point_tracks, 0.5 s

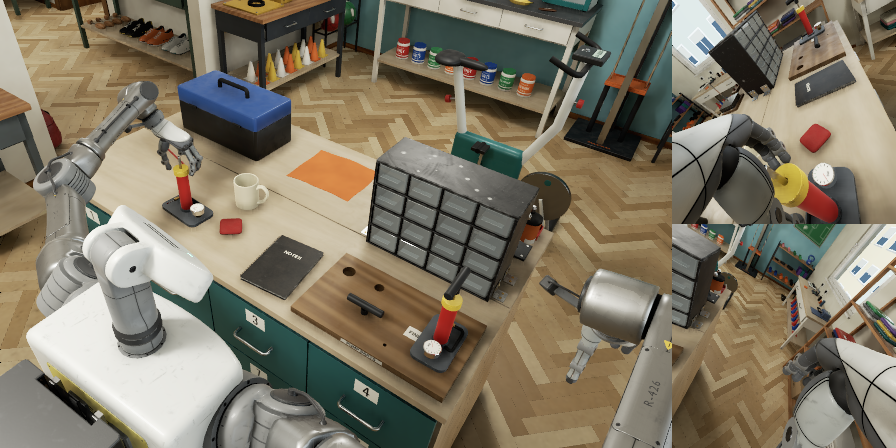R 416 213 821, -6 77 64, 81 -33 48, 104, tips 9 -10 133, 25 112 135, 7 113 135, -11 113 131. L -467 -167 1511, -6 77 64, -99 -13 7, 59, tips 13 -13 133, 26 -88 135, 7 -88 135, -11 -43 71. Base. Camera 1026, 6 -77 -64
0: (620.9, 304.4, 0.745)
1: (567.6, 371.4, 0.791)
2: (610.6, 336.6, 0.851)
3: (0.009, -0.010, 0.133)
4: (0.025, 0.112, 0.135)
5: (0.007, 0.113, 0.135)
6: (-0.011, 0.113, 0.131)
10: (173.6, 132.1, 1.435)
11: (166.7, 165.8, 1.514)
12: (192.0, 169.1, 1.508)
13: (0.013, -0.013, 0.133)
14: (0.026, -0.088, 0.135)
15: (0.007, -0.088, 0.135)
16: (-0.011, -0.043, 0.071)
base: (0.000, 0.000, 0.000)

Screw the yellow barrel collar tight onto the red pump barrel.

0: (620.7, 304.3, 0.744)
1: (567.4, 371.4, 0.791)
2: (610.5, 336.4, 0.850)
10: (172.6, 132.1, 1.432)
11: (165.7, 166.5, 1.509)
12: (191.9, 168.4, 1.508)
13: (0.013, -0.013, 0.134)
